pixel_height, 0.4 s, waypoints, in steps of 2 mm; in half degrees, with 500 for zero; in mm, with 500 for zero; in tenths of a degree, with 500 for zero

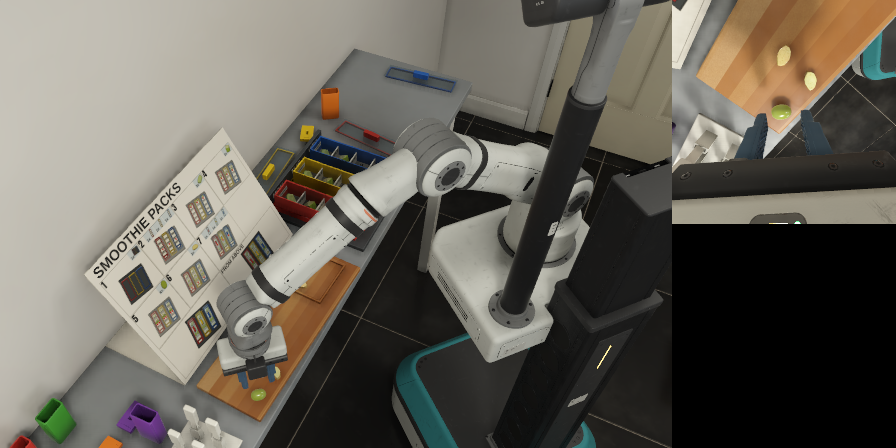R -143 1082 575, 0 100 0, 96 0 28, 37. Base. Camera 2003, 0 75 66, 100 0 0

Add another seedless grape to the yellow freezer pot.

R255383456499500500500 B500500500
